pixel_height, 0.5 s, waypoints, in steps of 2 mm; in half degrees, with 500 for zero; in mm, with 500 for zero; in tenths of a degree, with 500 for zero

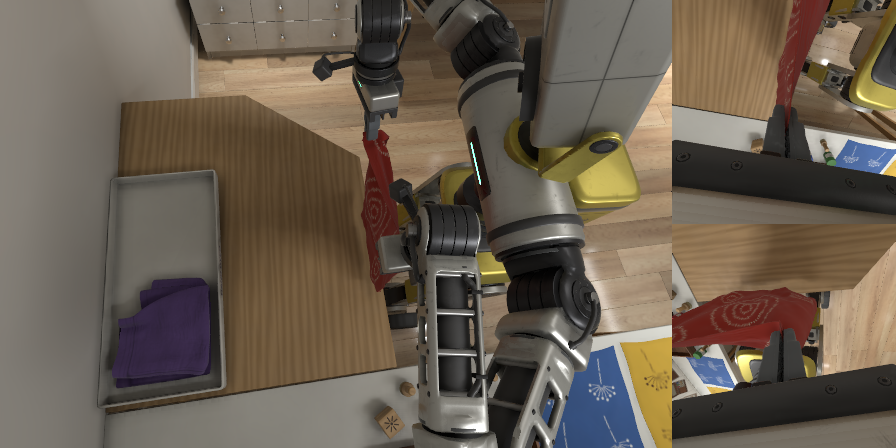R 115 579 383, 11 96 -24, -21 26 94, 3. L 161 580 133, 4 100 6, 99 -5 14, 2. Base. Camera 1688, 8 94 32, 100 -8 0

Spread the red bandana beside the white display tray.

R370130554500500500497 L403262554500500500498 B500500500
